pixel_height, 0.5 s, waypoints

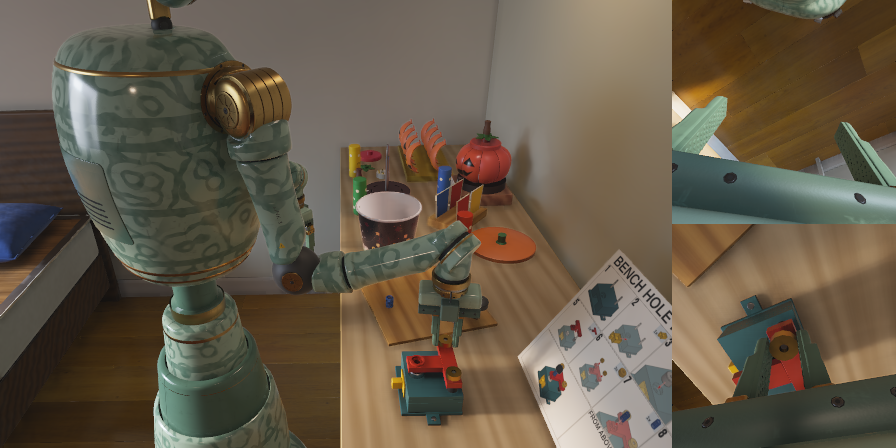R 194 678 773, 0 100 0, 99 0 -17, 27. L -135 742 1253, 0 100 0, -72 0 69, 110. Base. Camera 773, -1 48 88, 100 3 0

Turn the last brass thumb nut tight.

R445338093500484500515 B500500500
